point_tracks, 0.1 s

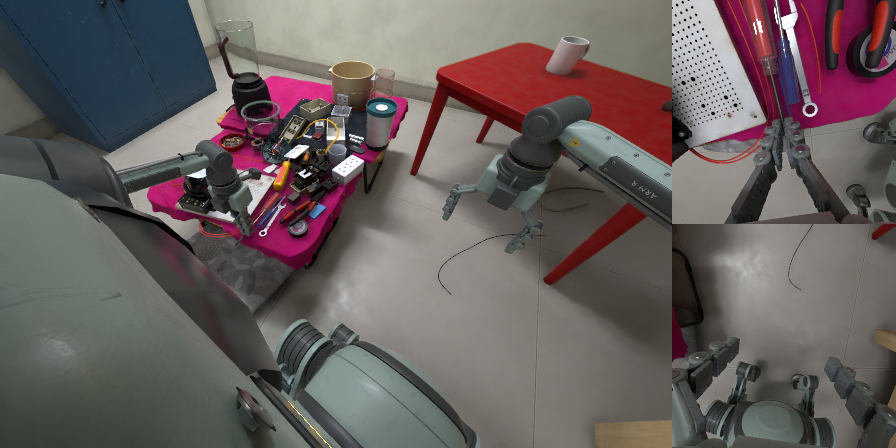R 284 17 534, 0 62 78, 77 50 -39, 116. L -250 13 735, 0 62 78, 91 33 -26, 4. Camera 606, 0 -62 -78
0: (505.5, 188.6, 0.440)
1: (443.8, 215.1, 0.561)
2: (510.0, 249.4, 0.507)
10: (232.0, 197.5, 0.641)
11: (248.8, 229.0, 0.732)
12: (241.8, 226.1, 0.738)

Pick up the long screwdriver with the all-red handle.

0: (502.6, 193.5, 0.437)
1: (445.8, 216.8, 0.552)
2: (488.3, 244.7, 0.524)
10: (230.1, 193.2, 0.630)
11: (246.9, 225.5, 0.721)
12: (240.9, 223.1, 0.726)
